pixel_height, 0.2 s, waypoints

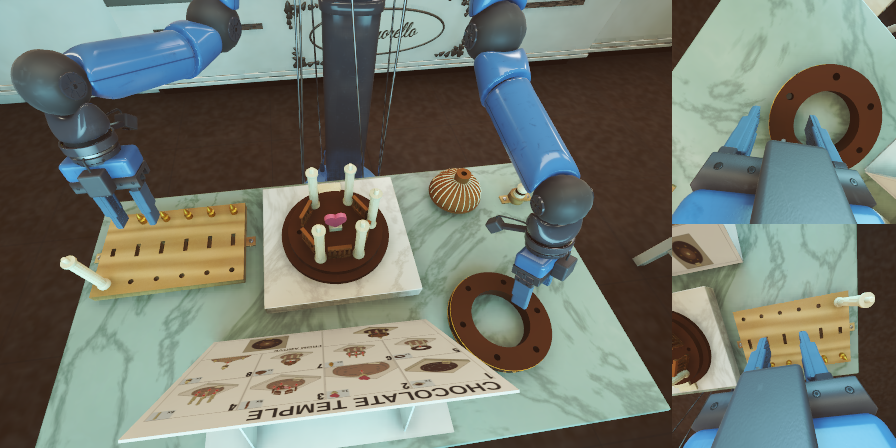R -341 463 304, 4 97 -25, -99 1 -14, 43. L 386 596 226, 21 94 -27, -79 0 -61, 66. Base. Camera 635, 0 85 53, 100 -1 0

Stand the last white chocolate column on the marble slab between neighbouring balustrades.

R106227165501501501500 L531288039 B500500500
